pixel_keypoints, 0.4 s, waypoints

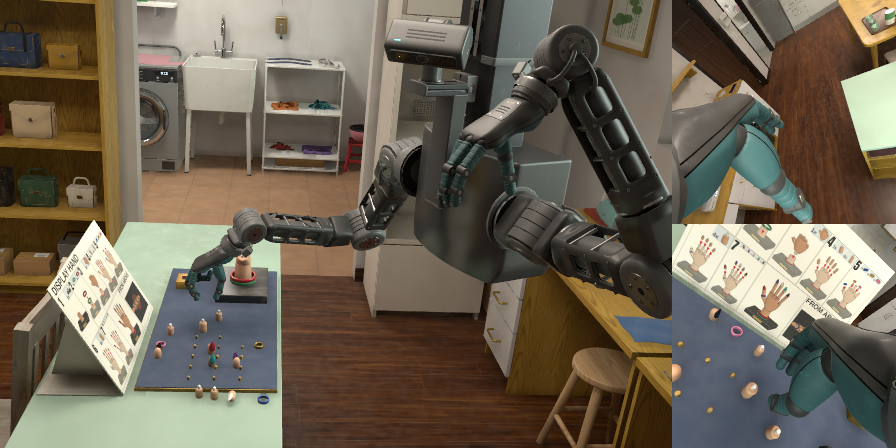R -340 186 1895, -9 93 36, -99 -5 -10, 34, tips 15 23 124, 23 71 126, 6 71 125, -10 40 66. L 205 -48 1036, -7 93 35, 89 -10 44, 96, tips 15 12 123, 21 -106 124, 4 -106 125, -13 -107 122. Base. Camera 980, 7 -93 -35

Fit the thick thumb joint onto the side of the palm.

R369574503380635503356634502t499500500m500501500r500500500 L652326500 B500500500
